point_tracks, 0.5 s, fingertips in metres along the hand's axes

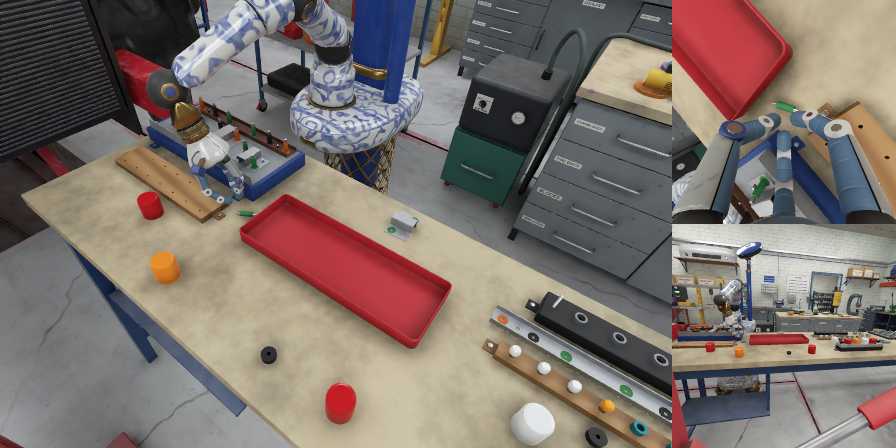R -233 -69 877, 35 74 58, -85 -1 52, 15, tips 0 -13 147, 15 9 147, -15 8 148. Base. Camera 611, 5 -70 -71
0: (204.2, 147.7, 0.807)
1: (238.4, 192.3, 0.868)
2: (227.4, 192.9, 0.886)
3 thumb: (0.000, -0.013, 0.147)
4 index: (0.015, 0.009, 0.147)
5 middle: (-0.015, 0.008, 0.148)
base: (0.000, 0.000, 0.000)

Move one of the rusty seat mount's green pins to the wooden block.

0: (200.1, 153.7, 0.814)
1: (241.2, 193.3, 0.869)
2: (229.1, 196.8, 0.890)
3 thumb: (0.000, -0.015, 0.147)
4 index: (0.016, 0.009, 0.147)
5 middle: (-0.016, 0.009, 0.148)
